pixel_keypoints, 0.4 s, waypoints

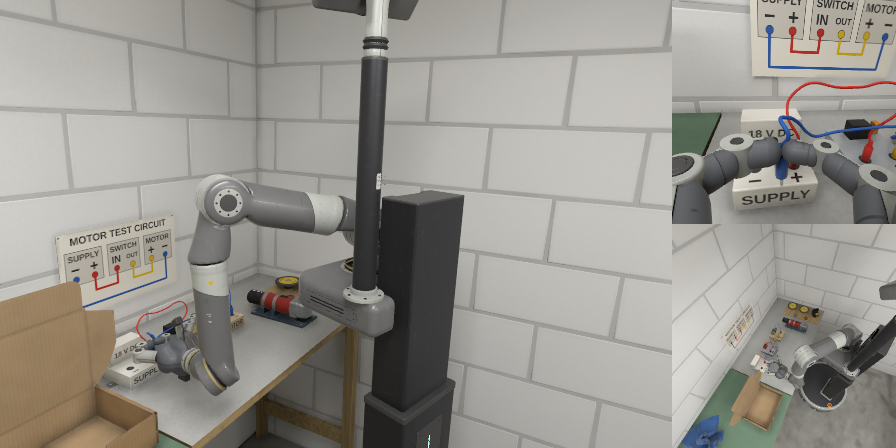R -490 314 1172, -79 -8 60, 61 -16 78, 0, tips 0 -14 157, 30 125 157, 0 8 160, -30 126 156. Base. Camera 1561, 3 -98 -22

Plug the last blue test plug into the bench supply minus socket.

R324698501292680493302675499t500508496i500502499m500486492r500501499
